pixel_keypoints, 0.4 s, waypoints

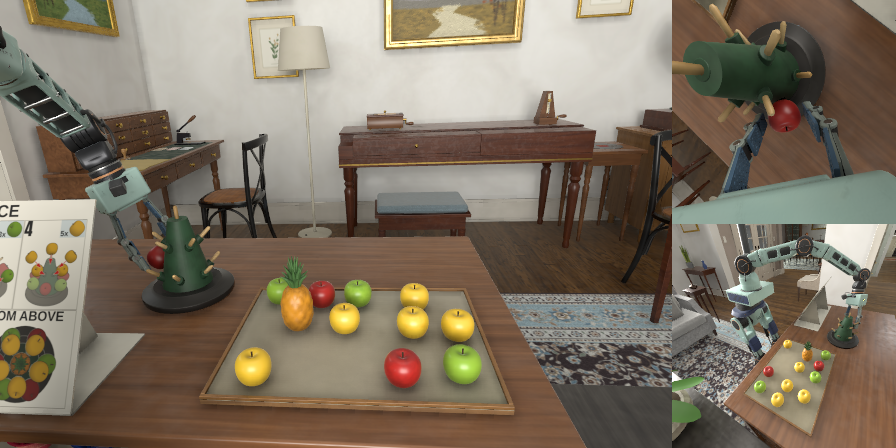R -387 62 903, 36 86 37, -62 52 -59, 64. Base. Camera 417, -5 -94 -33

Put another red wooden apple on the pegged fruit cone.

R276395474323460469289485485 B500500500
